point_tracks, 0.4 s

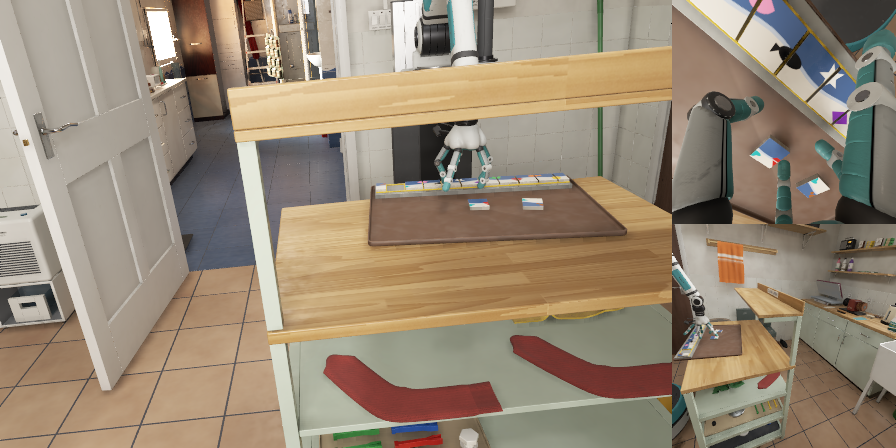R 343 -119 1362, 8 92 38, 95 5 -31, 85, tips 0 -51 147, 111 -36 131, 29 41 147, -30 42 147, -112 -37 129. Base. Camera 496, -9 -92 -38
0: (464.6, 133.8, 1.316)
1: (443.7, 177.9, 1.378)
2: (484.4, 178.7, 1.345)
3: (0.000, -0.051, 0.147)
4: (0.111, -0.036, 0.131)
5: (0.029, 0.041, 0.147)
6: (-0.030, 0.042, 0.147)
7: (-0.112, -0.037, 0.129)
base: (0.000, 0.000, 0.000)

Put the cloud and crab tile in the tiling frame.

0: (491.8, 135.3, 1.279)
1: (472.5, 184.5, 1.311)
2: (507.6, 177.4, 1.340)
4: (0.114, -0.037, 0.128)
5: (0.030, 0.041, 0.147)
6: (-0.030, 0.041, 0.147)
7: (-0.112, -0.036, 0.130)
